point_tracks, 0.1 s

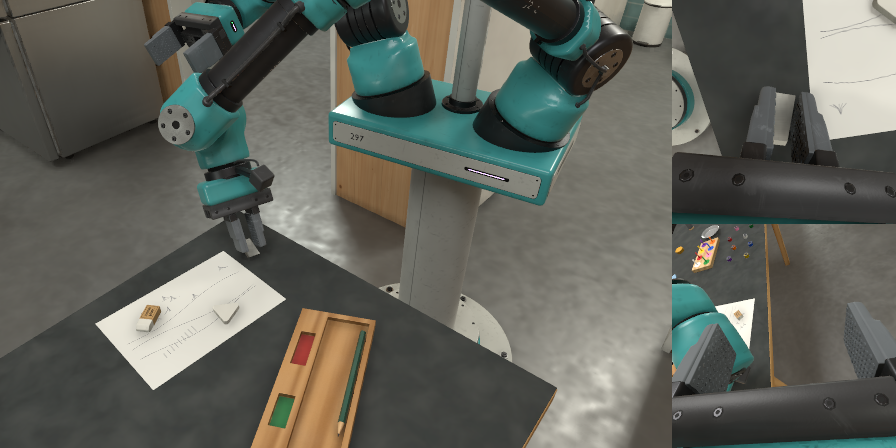R -245 -258 823, -59 71 -39, -75 -31 58, 94. L -132 25 821, 26 95 19, -87 31 -38, 17. Camera 549, 0 -79 -61
0: (227.3, 11.0, 0.870)
1: (197.4, 59.2, 0.790)
2: (154.1, 49.8, 0.856)
10: (225.1, 163.5, 0.797)
11: (236.9, 243.6, 0.813)
12: (259.6, 235.7, 0.828)

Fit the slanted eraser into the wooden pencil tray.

10: (224.2, 157.0, 0.791)
11: (236.7, 237.8, 0.807)
12: (258.4, 230.3, 0.820)
